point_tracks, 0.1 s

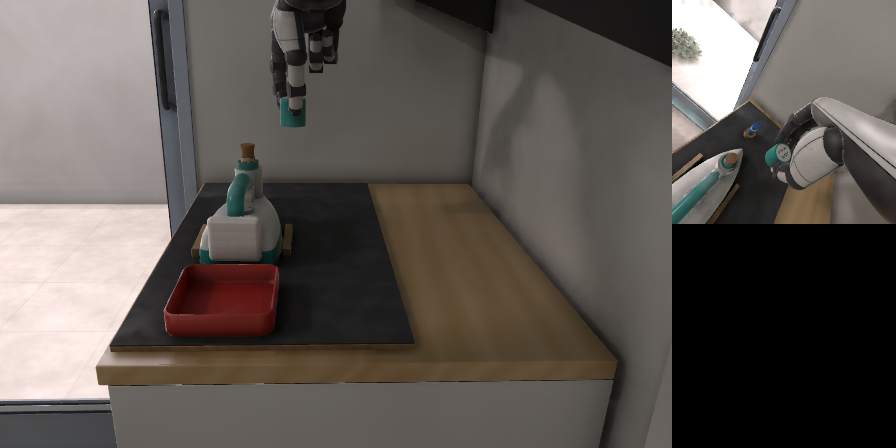R -68 -195 900, -3 93 36, -21 -35 91, 32, tips 21 39 176, 34 92 178, 9 92 178, -14 61 80, -31 60 72. Base. Camera 1157, 1 -93 -36
0: (291.2, 16.5, 0.857)
1: (293.7, 100.6, 0.876)
2: (289.1, 95.5, 0.924)
3: (0.021, 0.039, 0.176)
4: (0.034, 0.092, 0.178)
5: (0.009, 0.092, 0.178)
6: (-0.014, 0.061, 0.080)
7: (-0.031, 0.060, 0.072)
base: (0.000, 0.000, 0.000)

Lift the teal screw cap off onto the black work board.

0: (300.5, 24.4, 0.870)
1: (301.1, 106.3, 0.897)
2: (301.3, 102.3, 0.931)
3: (0.023, 0.062, 0.170)
4: (0.032, 0.081, 0.175)
5: (0.009, 0.083, 0.175)
7: (-0.030, 0.059, 0.073)
